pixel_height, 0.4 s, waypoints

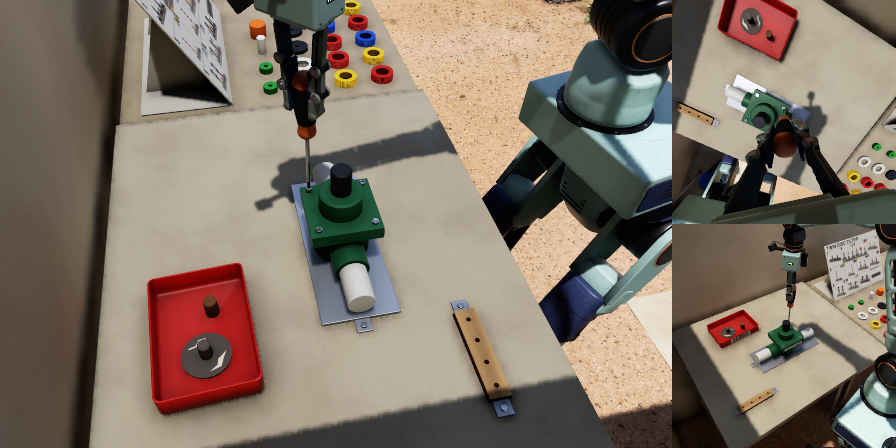R -41 453 643, 1 100 0, -81 1 58, 28. Base. Camera 717, 0 74 67, 100 -1 0

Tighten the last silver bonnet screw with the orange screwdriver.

R303098261501604500472
